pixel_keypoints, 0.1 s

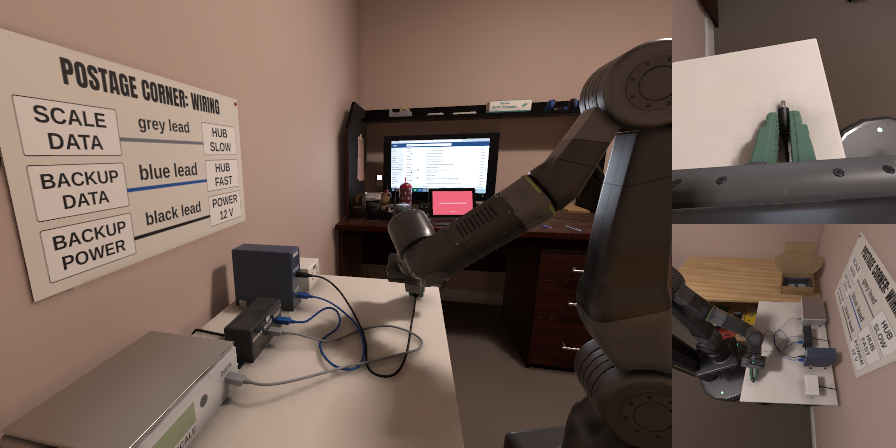R 189 157 773, 22 61 76, 95 5 -31, 11. Camera 334, -2 -98 -21

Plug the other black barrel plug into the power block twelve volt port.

R577540495571582494580582501
